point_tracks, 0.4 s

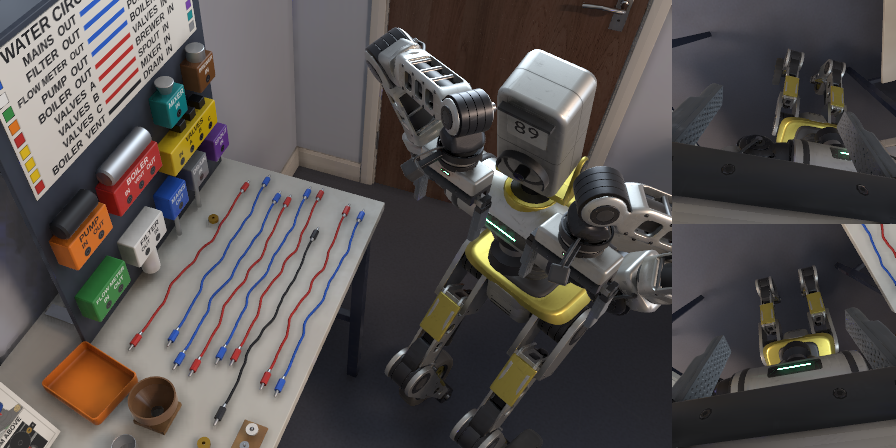R 183 -20 1135, -2 67 75, -66 -57 49, 110. L 334 104 1028, -2 67 75, -66 -57 49, 110. Base. Camera 1265, 2 -66 -75
0: (456.6, 157.5, 1.045)
1: (475.3, 233.5, 1.103)
2: (417.4, 189.4, 1.167)
10: (580.0, 240.4, 0.939)
11: (522.7, 266.1, 1.060)
12: (593.5, 319.7, 0.996)
base: (0.000, 0.000, 0.000)

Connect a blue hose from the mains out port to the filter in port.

0: (455.9, 158.2, 1.044)
1: (474.8, 234.2, 1.102)
2: (416.9, 190.0, 1.166)
10: (579.2, 241.2, 0.938)
11: (522.1, 266.7, 1.060)
12: (593.0, 320.4, 0.996)
base: (0.110, 0.000, -0.001)
